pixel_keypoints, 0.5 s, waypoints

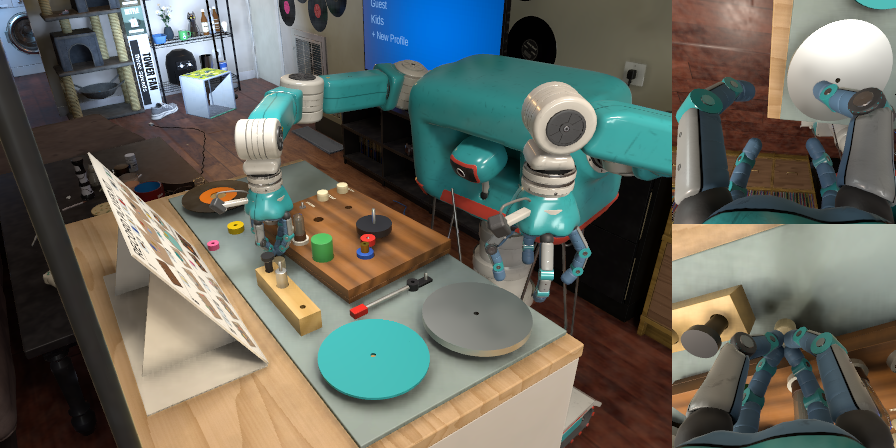R -114 44 1015, 6 87 49, 47 -45 75, 5, tips 0 -9 124, 9 0 123, 0 9 124, -9 0 123. L 261 66 722, 5 87 49, -99 -2 14, 70, tips 0 42 123, 42 0 123, 0 -42 123, -42 0 123. Base. Camera 584, -6 -87 -49

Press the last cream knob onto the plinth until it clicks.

R429447499434538502441530498t500501500i499500501m500499500r500500500 L735495461685613467756622461t500500500i500500500m500500500r500500500 B499500500
